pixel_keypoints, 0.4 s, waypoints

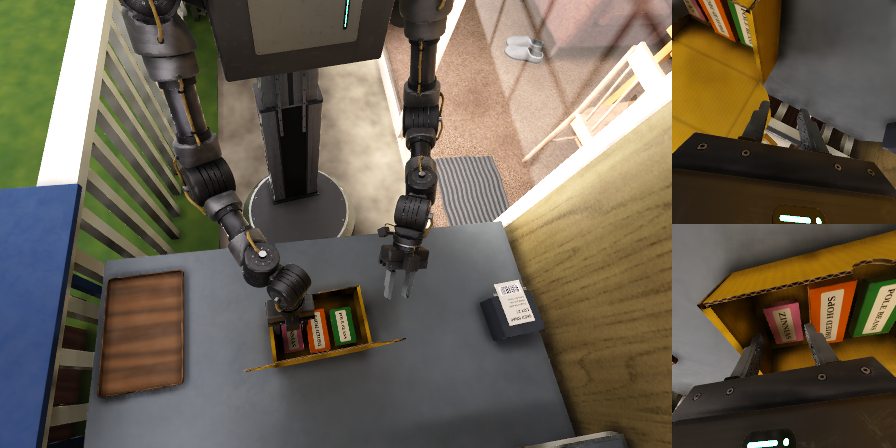R -116 266 928, -8 64 77, 97 -12 20, 57. L 152 171 896, -13 95 27, 93 2 37, 40. Base. Camera 1023, 8 -40 -91

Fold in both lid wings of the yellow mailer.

R430581457415643418444638426 L583553476576623469551614470 B500500500
